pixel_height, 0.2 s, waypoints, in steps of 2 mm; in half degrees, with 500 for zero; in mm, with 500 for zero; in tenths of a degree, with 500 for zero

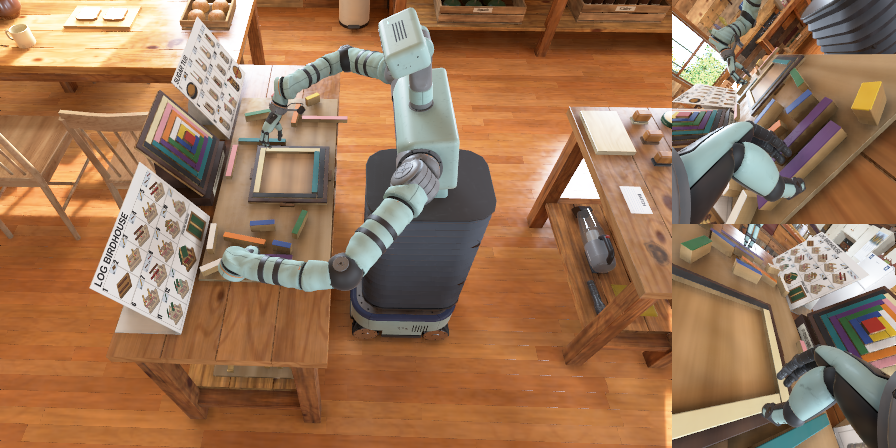R -232 1169 1245, 6 100 2, -74 5 -67, 34, tips 13 16 104, 18 63 105, 3 63 106. L -250 1192 729, 0 100 0, -2 0 -100, 30, tips 12 -18 105, 17 -60 105, 3 -61 105. Base. Camera 2048, -1 80 60, 100 1 0

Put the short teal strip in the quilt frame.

R265137439498468502501t500499500i501500500m500500500 L254266428500500500501t500500500m500500500 B501500500
